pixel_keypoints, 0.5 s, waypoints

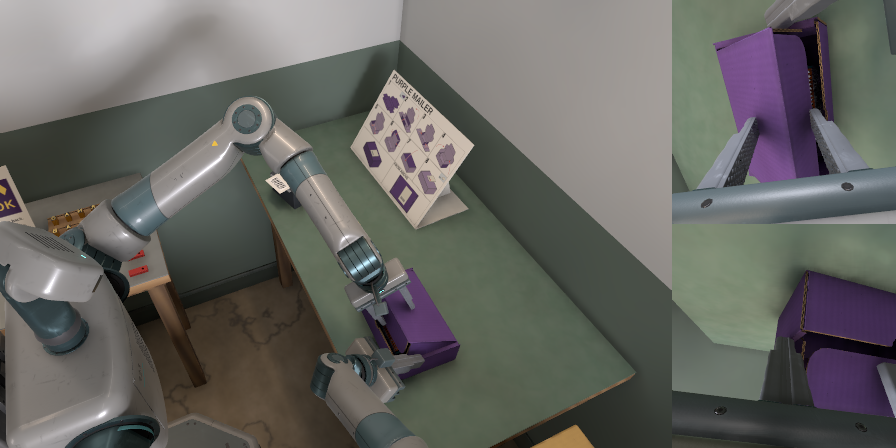R 178 303 1118, 72 8 69, -50 -64 58, 0. L 138 201 1171, 36 52 77, -86 50 7, 65. Base. Camera 1118, -1 -68 -74

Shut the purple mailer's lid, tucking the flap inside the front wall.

R544714503582710503576699503 L549597511536648504572624516 B500500500
